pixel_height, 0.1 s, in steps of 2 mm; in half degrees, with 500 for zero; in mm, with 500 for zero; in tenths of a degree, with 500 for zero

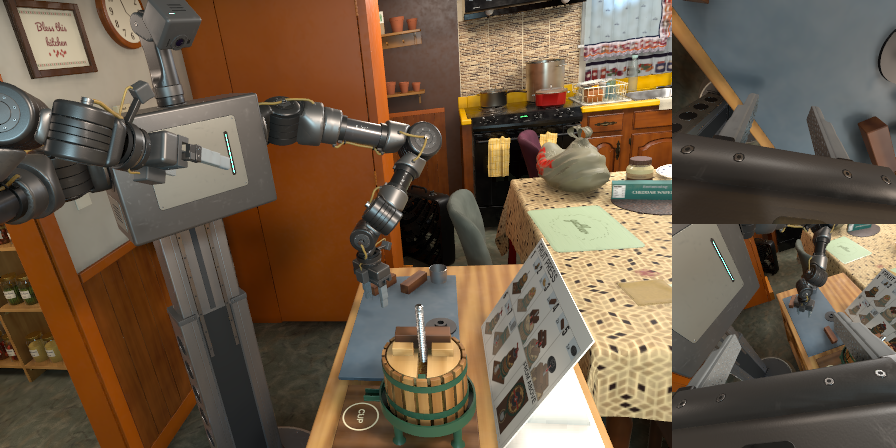R -264 148 761, 38 46 80, 91 -7 -40, 110. L 22 678 1152, 4 100 7, 59 3 -80, 58. Base. Camera 1546, -5 35 93, 99 14 0

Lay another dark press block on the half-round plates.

R194165699 L377287434504492495500 B500500500
